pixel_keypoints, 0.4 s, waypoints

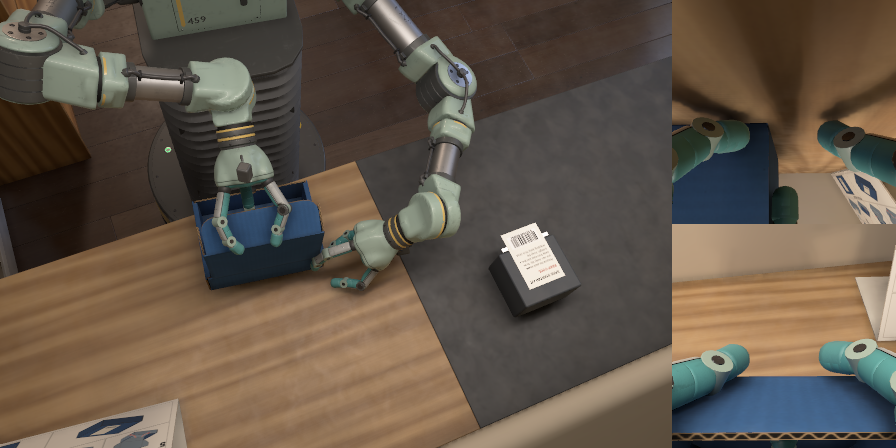R -127 25 1029, 16 97 18, -93 9 36, 50, tips 0 -33 147, 30 16 147, -27 16 147. L -14 81 1223, -76 40 50, 50 86 7, 49, tips 0 32 147, 28 -16 146, -28 -15 147. Base. Camera 2024, 6 -39 -92

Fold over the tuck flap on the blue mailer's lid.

R406414506438522505403528503t500502500i494502499m500500499 L542525500500583500483541500t500500500i500500500m500499500 B500500500
